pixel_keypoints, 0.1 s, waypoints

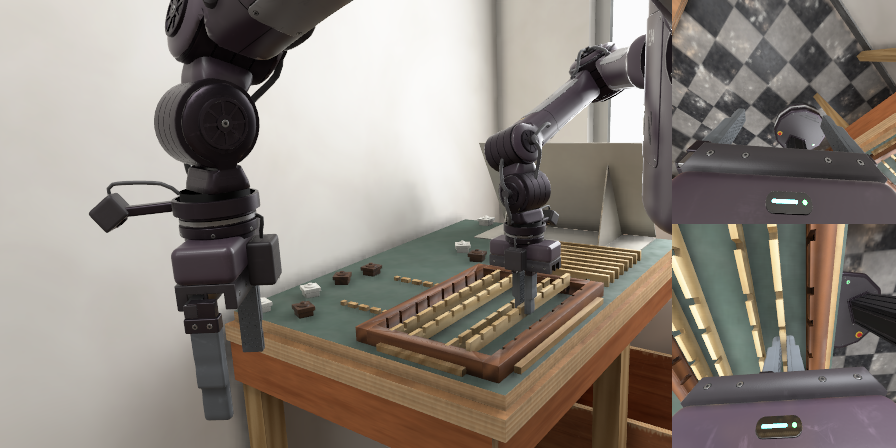R 336 145 1054, 7 97 22, 74 10 -67, 7. L -85 124 510, 8 97 22, 8 -22 97, 110. Base. Camera 462, -8 -97 -22

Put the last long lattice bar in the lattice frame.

R686532503681627500691630504 L384511500 B500500500
